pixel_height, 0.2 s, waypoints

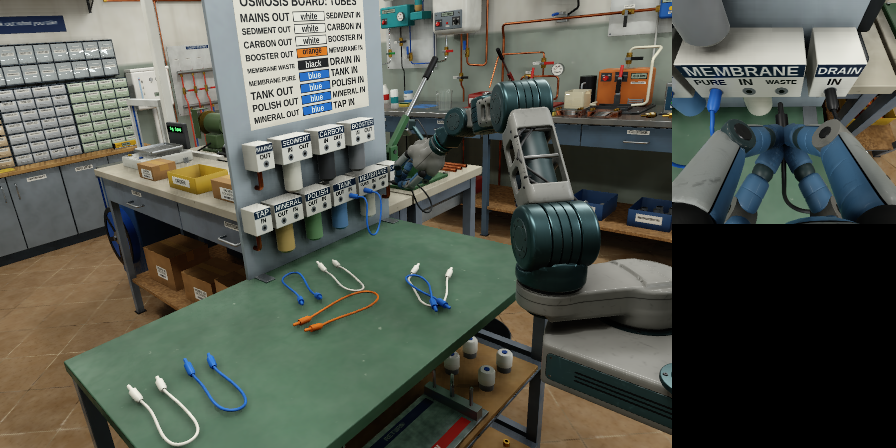R 161 373 1354, -52 66 54, 83 53 16, 2, tips 0 -9 158, 10 0 159, 0 12 157, -13 0 157. Base. Camera 538, -3 34 94, 100 8 0

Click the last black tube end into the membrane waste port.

R401179165500500501498t500511494i483500491m500487493r513500493 B500500500
